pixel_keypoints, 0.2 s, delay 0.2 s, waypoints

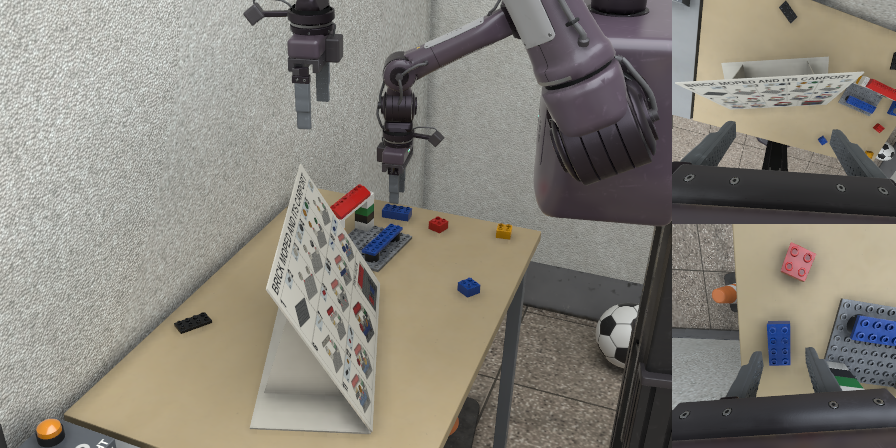R 139 -72 1852, 2 88 48, -29 46 -84, 49. L -34 -183 1273, 2 88 48, 22 -47 85, 110. Base. Camera 902, -1 -87 -48

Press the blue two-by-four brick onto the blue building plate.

R561386507564448507555467507 L475211500487303500467347500 B500500500
